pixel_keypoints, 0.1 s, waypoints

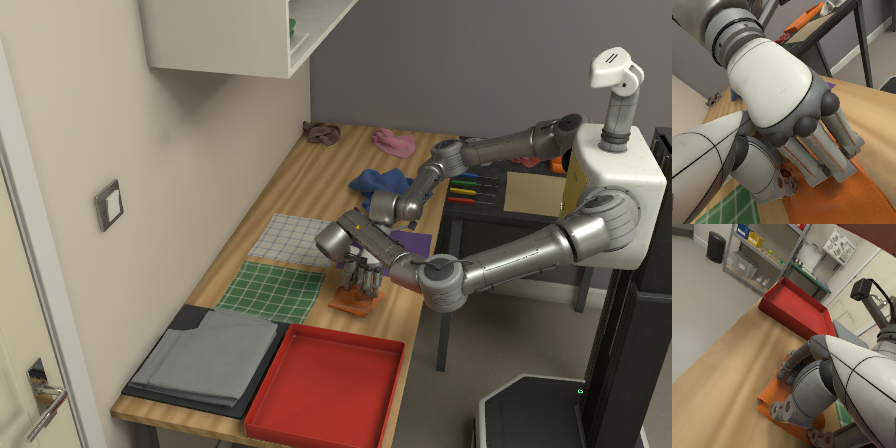R 112 178 1909, 1 86 52, -37 48 -80, 33, tips 15 26 134, 25 75 136, 7 75 135, -11 75 132. L 43 164 1935, -1 84 55, -36 50 -78, 30, tips 15 -27 134, 25 -73 135, 6 -74 135, -11 -74 131. Base. Camera 1195, 0 -85 -53

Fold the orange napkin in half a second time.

R541542501543586502536604499t500500500m500501501r500500500 L514534502511592504516579500t500500500i501501500m500500499r500500500 B500500500
